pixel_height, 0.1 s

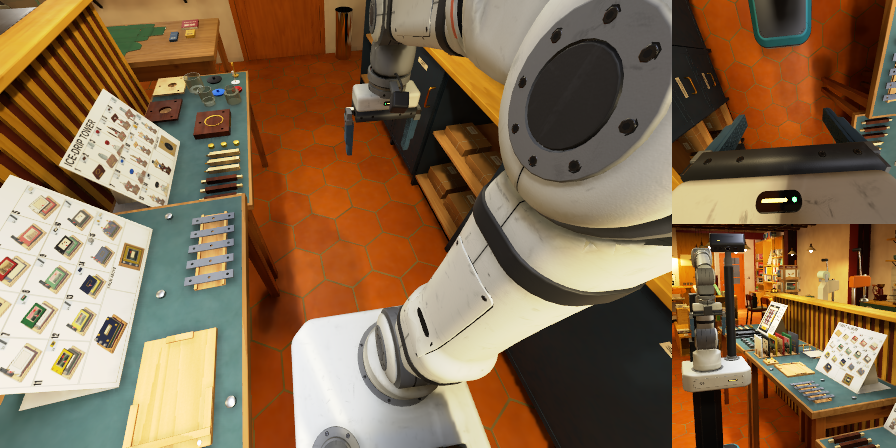R 87 355 452, 0 100 0, -99 0 -15, 110. Base. Head -9 55. Camera 659, 0 82 58, 100 0 0

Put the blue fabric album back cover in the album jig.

R376145304 B499499541
